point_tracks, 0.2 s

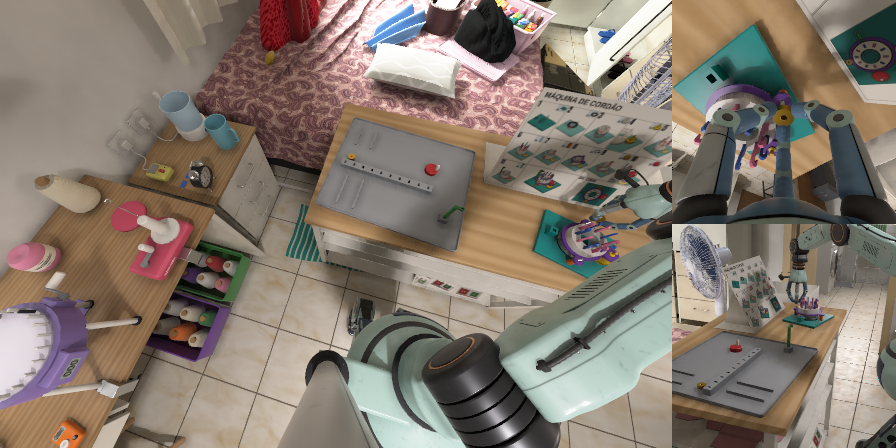R 794 -19 669, 0 35 94, 100 1 0, 20, tips 0 -18 147, 15 9 146, -16 8 147. Base. Camera 704, 0 -36 -93
0: (654.9, 198.4, 0.556)
1: (594.4, 216.6, 0.669)
2: (607.9, 216.8, 0.668)
3: (0.000, -0.018, 0.147)
4: (0.015, 0.009, 0.146)
5: (-0.016, 0.008, 0.147)
base: (0.000, 0.000, 0.000)

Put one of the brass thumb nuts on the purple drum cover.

0: (650.4, 199.8, 0.563)
1: (593.8, 217.6, 0.675)
2: (602.2, 217.7, 0.675)
3: (0.000, -0.014, 0.145)
4: (0.011, 0.006, 0.144)
5: (-0.011, 0.006, 0.144)
